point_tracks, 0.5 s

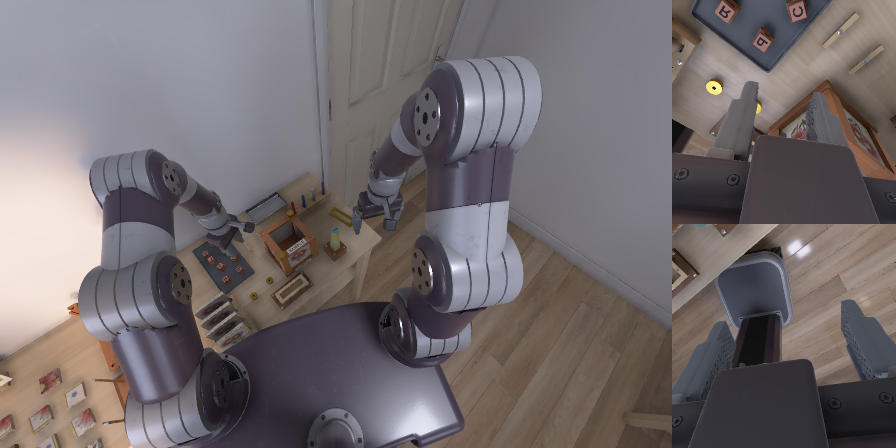R 105 -1 714, 0 53 85, 96 -23 15, 94. L -325 72 846, 1 54 84, 30 -81 51, 44. Base. Camera 903, 0 -53 -85
0: (380.2, 194.9, 0.612)
1: (353.8, 227.5, 0.705)
2: (393.3, 217.7, 0.722)
10: (219.7, 225.6, 0.744)
11: (238.6, 237.0, 0.862)
12: (228.7, 254.0, 0.829)
base: (0.000, 0.000, 0.000)

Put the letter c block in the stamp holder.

0: (380.0, 194.9, 0.612)
1: (353.6, 227.5, 0.705)
2: (393.1, 217.7, 0.722)
10: (213.4, 233.7, 0.819)
11: (227.1, 242.7, 0.937)
12: (226.3, 259.1, 0.904)
base: (0.000, 0.000, -0.001)
